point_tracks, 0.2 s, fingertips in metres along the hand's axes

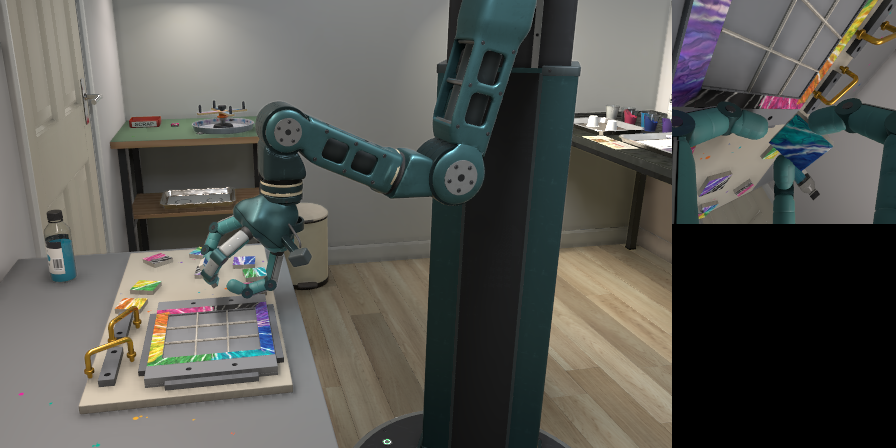R -174 83 932, -66 74 11, -73 -60 -34, 39, tips 0 -23 135, 26 15 136, -26 15 136. Base. Camera 1150, -1 -95 -32
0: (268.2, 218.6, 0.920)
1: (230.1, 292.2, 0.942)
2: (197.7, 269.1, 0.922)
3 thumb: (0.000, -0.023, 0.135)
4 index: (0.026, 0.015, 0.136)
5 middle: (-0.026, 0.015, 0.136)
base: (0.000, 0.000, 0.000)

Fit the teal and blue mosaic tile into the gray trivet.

0: (270.4, 222.1, 0.897)
1: (230.4, 296.8, 0.915)
2: (205.7, 277.4, 0.912)
4 index: (0.022, 0.012, 0.134)
5 middle: (-0.021, 0.012, 0.134)
